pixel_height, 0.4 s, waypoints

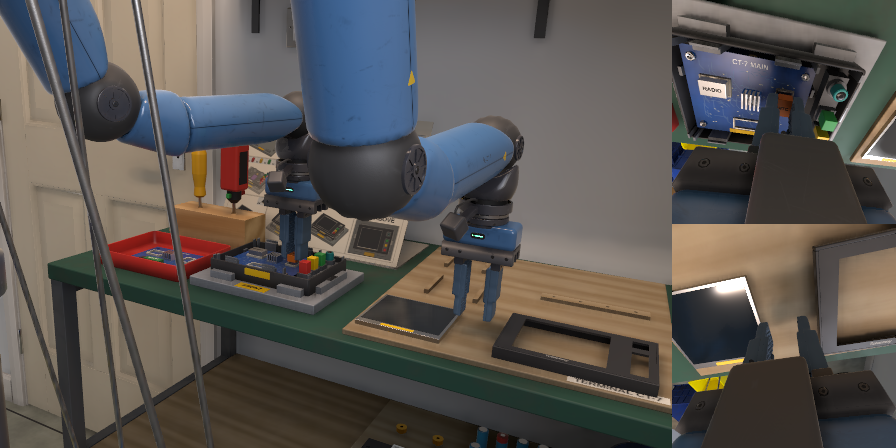R 205 308 775, 0 100 0, 89 0 -46, 30. L -56 296 965, 0 100 0, 89 0 -46, 15. Base. Camera 357, 1 25 97, 100 -4 0

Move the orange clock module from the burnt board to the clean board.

R473306049500500500500 L293253055500500500485 B500500500
